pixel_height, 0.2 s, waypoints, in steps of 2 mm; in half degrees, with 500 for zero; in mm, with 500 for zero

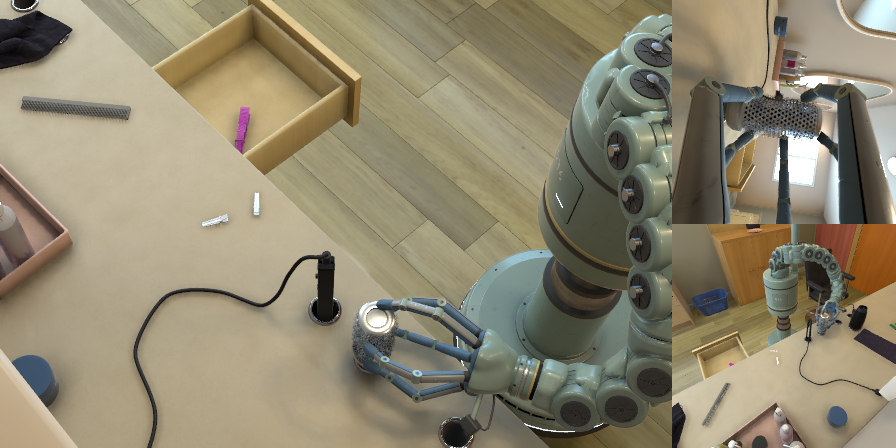R 92 1223 563, -93 5 37, 23 -70 67, 79, tips 0 -58 191, 47 -15 191, 31 43 191, -15 21 191, -52 -17 191. Camera 2222, 2 86 52, 100 -2 0

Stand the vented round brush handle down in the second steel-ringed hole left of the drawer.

R380331494500500500485t500516499i476512495m486478496r518484492l518508498
